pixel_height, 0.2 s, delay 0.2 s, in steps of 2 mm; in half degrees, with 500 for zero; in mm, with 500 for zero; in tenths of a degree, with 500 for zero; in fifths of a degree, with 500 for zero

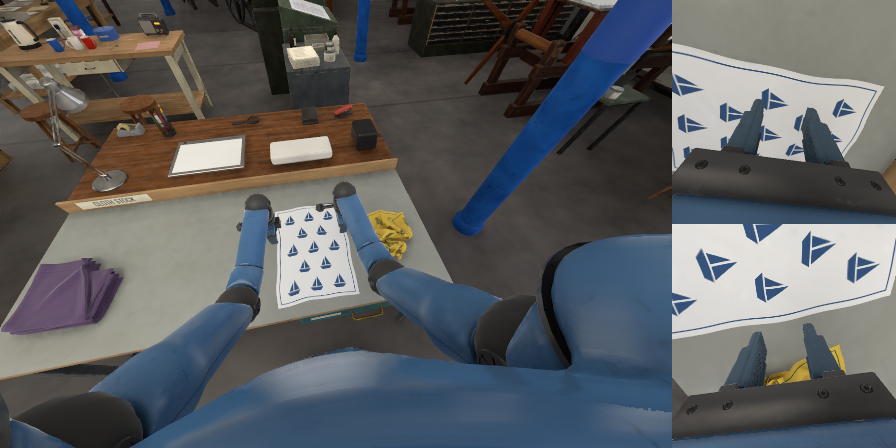R 25 780 540, -2 99 10, -19 -10 98, 45. L -254 779 485, -2 99 10, -19 -10 98, 46. Base. Head -11 55. Camera 1755, 0 82 57, 100 0 0

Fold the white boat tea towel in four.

R341226478 L274237478 B500500500
